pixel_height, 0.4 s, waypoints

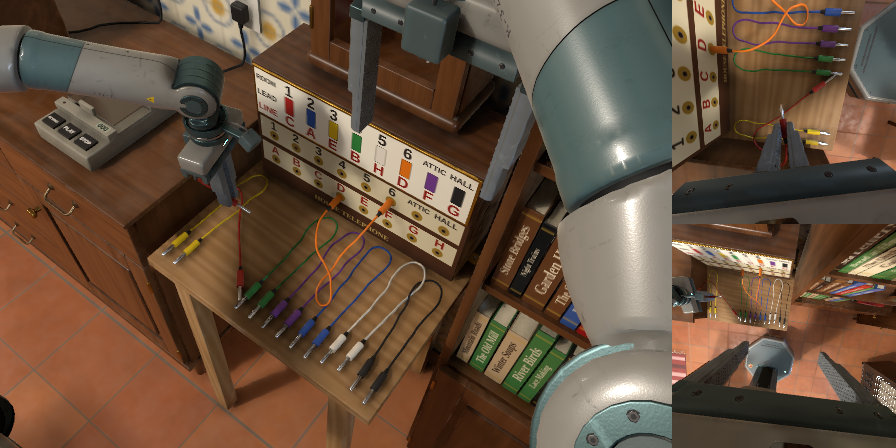R 92 367 374, 0 100 0, 80 0 -60, 128. L -174 795 677, 4 100 7, -39 8 -92, 11. Base. Camera 917, 2 79 61, 100 -3 0

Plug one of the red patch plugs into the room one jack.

R424147550 L237168137510407468489 B500500500
